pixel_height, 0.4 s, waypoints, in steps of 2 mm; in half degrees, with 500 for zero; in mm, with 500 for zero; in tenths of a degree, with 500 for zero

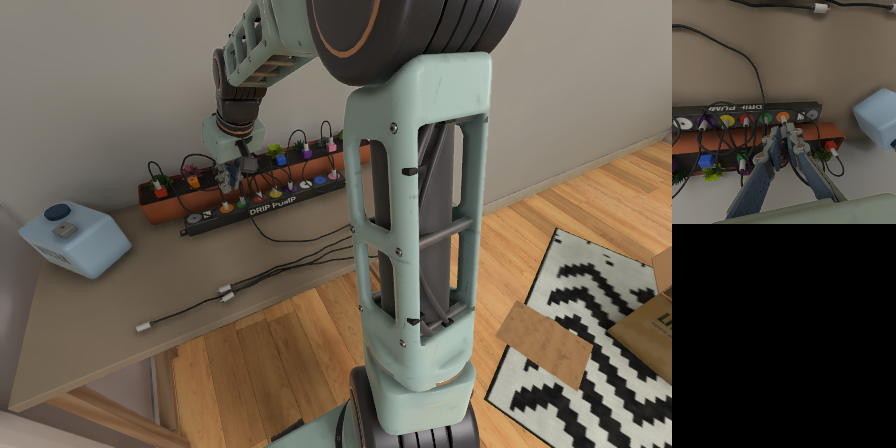R -242 418 542, -35 91 24, -71 -9 -70, 11. Base. Camera 1348, 0 71 70, 100 0 0

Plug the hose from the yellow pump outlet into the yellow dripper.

R224161463518482504489 B500500500
